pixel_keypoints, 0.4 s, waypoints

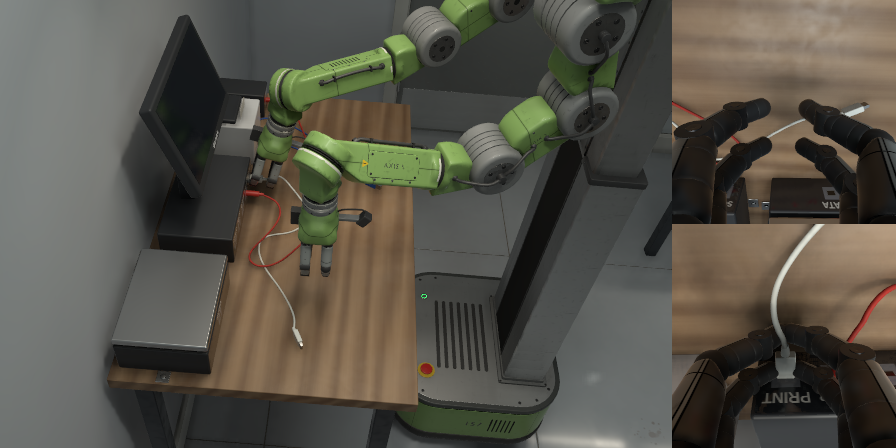R -164 -102 1526, -31 64 70, -5 72 -69, 0, tips 19 -3 145, 18 6 145, -18 14 146, -18 -12 146. L -36 70 1271, -6 69 73, -6 72 -69, 22, tips 18 19 147, 18 -19 147, -18 -18 146, -18 18 146. Base. Camera 1086, 6 -68 -73

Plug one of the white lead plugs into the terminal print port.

R439373500427421505425441495t500479501i500518500m500511499r500488499 L482488500t500500500i500500499m500500500r500500500
